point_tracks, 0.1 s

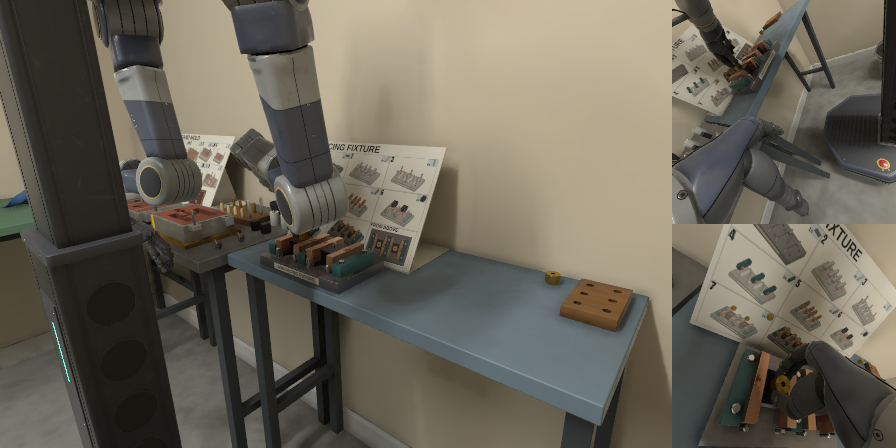R -81 16 979, 4 95 30, 85 -19 49, 19, tips 16 30 124, 24 63 125, 6 64 125, -10 42 56, -22 41 51. L -464 106 962, 4 95 30, -100 4 1, 96, tips 15 12 123, 21 -106 124, 4 -106 125, -13 -107 122, -28 -104 102. Base. Camera 1203, -4 -95 -30
0: (298.3, 181.0, 0.943)
1: (294.3, 231.4, 0.969)
2: (308.6, 228.2, 0.988)
3: (0.016, 0.030, 0.124)
4: (0.024, 0.063, 0.125)
5: (0.006, 0.064, 0.125)
6: (-0.010, 0.042, 0.056)
7: (-0.022, 0.041, 0.051)
10: (130.2, 219.3, 0.926)
11: (115.7, 268.6, 0.962)
12: (164.3, 266.5, 0.961)
13: (0.015, 0.012, 0.123)
14: (0.021, -0.106, 0.124)
15: (0.004, -0.106, 0.125)
16: (-0.013, -0.107, 0.122)
17: (-0.028, -0.104, 0.102)
base: (0.000, 0.000, 0.000)

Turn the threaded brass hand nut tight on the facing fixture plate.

0: (298.4, 180.7, 0.944)
1: (296.7, 230.2, 0.976)
2: (306.5, 229.0, 0.982)
3: (0.017, 0.047, 0.118)
4: (0.022, 0.055, 0.123)
5: (0.006, 0.053, 0.120)
7: (-0.021, 0.041, 0.051)
10: (130.3, 219.3, 0.926)
11: (115.7, 268.6, 0.963)
12: (164.3, 266.5, 0.962)
